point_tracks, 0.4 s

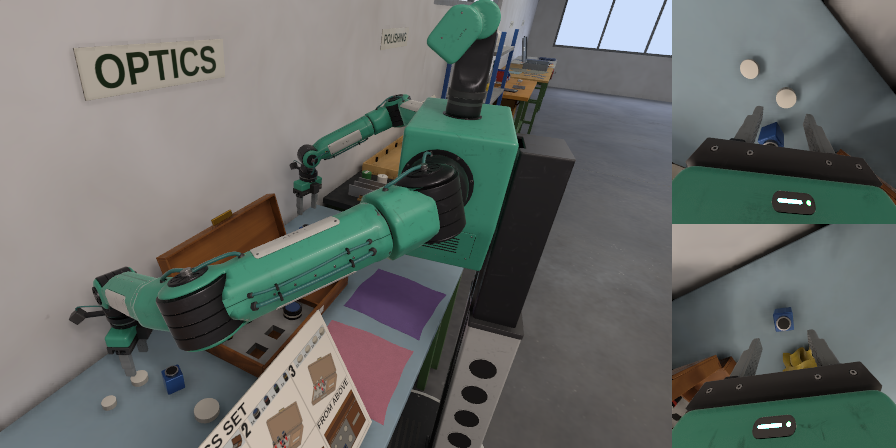R -111 -60 1546, -7 87 48, 62 -34 71, 68. L -462 313 937, -5 87 49, -3 -49 87, 60. Base. Camera 829, 6 -87 -48
0: (307.0, 178.2, 1.489)
1: (298.1, 210.9, 1.515)
2: (313.5, 203.7, 1.577)
10: (125.4, 318.8, 0.879)
11: (142.6, 344.9, 0.972)
12: (128.6, 371.9, 0.902)
base: (0.000, 0.000, 0.000)

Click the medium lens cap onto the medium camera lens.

0: (307.1, 178.1, 1.488)
1: (298.1, 210.9, 1.515)
2: (313.5, 203.7, 1.577)
10: (125.1, 328.9, 0.895)
11: (141.7, 353.6, 0.988)
12: (127.9, 380.8, 0.918)
